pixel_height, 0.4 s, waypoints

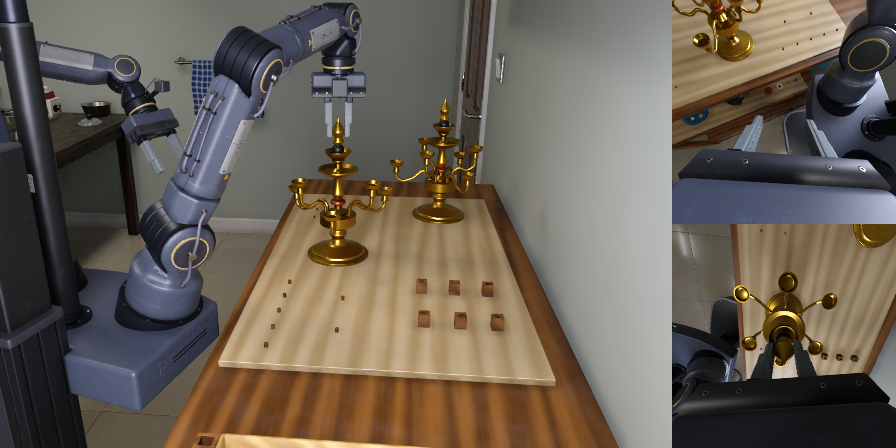R 5 282 1281, 0 100 0, 100 0 7, 27. L -361 359 1293, 48 82 -32, -56 0 -83, 60. Base. Camera 581, 0 36 93, 100 0 0

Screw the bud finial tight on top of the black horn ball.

R337130299500603500473 L170163222500500500500 B500500500
